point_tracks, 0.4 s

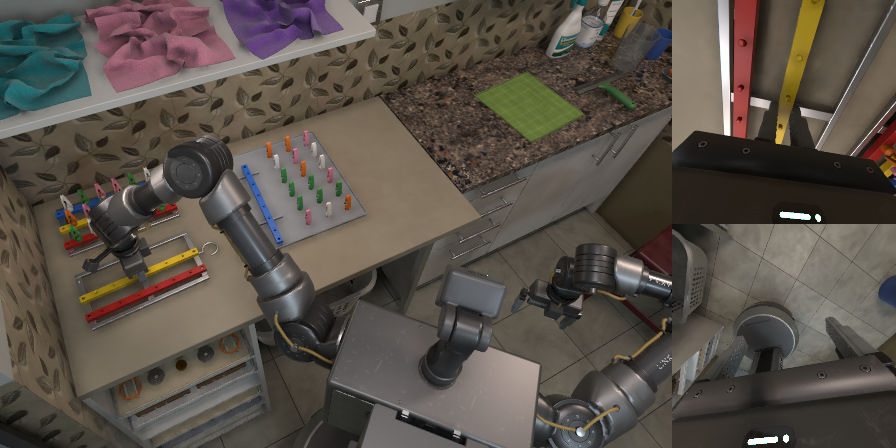R 510 231 1217, -5 58 81, 94 31 -16, 110. L -492 124 1220, -5 58 81, -51 -72 48, 17. Base. Camera 1977, 6 -58 -81
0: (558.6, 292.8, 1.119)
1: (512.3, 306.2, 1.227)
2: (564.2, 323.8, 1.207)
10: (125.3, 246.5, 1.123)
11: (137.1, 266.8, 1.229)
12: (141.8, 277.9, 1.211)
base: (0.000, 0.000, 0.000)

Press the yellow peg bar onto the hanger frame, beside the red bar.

0: (558.9, 292.9, 1.120)
1: (512.5, 306.3, 1.227)
2: (564.5, 323.9, 1.207)
10: (125.4, 246.8, 1.122)
11: (136.5, 265.0, 1.232)
12: (142.8, 280.2, 1.208)
